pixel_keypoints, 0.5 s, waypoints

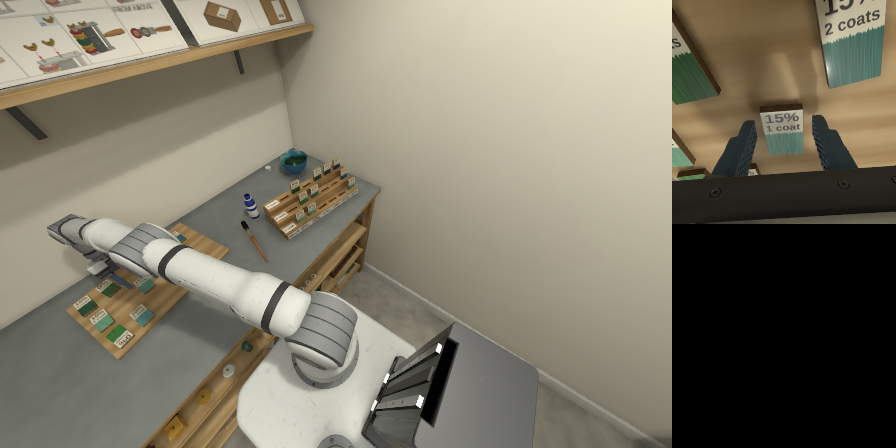R -674 183 761, 28 74 60, 54 -65 54, 52. Base. Camera 1574, 0 -65 -76

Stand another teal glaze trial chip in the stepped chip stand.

R273547510 B500500500
